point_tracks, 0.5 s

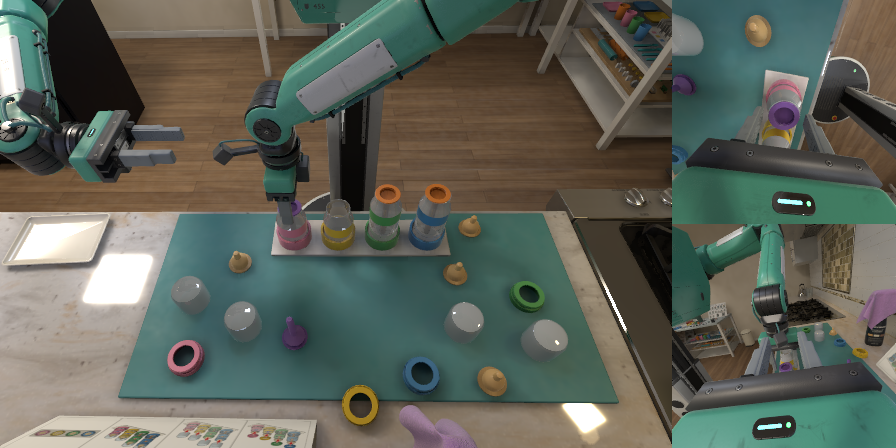R -249 -118 560, 100 0 -2, -1 80 -60, 40. L -89 -38 711, 1 60 80, 2 -80 60, 59. Base. Camera 668, -2 -60 -80
0: (90.6, 144.6, 0.562)
1: (174.7, 131.1, 0.578)
2: (163.7, 158.0, 0.542)
10: (280.2, 156.7, 0.615)
11: (290.1, 187.7, 0.735)
12: (286.2, 219.8, 0.687)
base: (0.000, 0.000, 0.000)

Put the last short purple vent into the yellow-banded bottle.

0: (90.6, 144.4, 0.562)
1: (174.8, 130.9, 0.578)
2: (163.8, 157.9, 0.542)
10: (276.0, 176.9, 0.556)
11: (287.4, 207.1, 0.676)
12: (282.9, 243.7, 0.628)
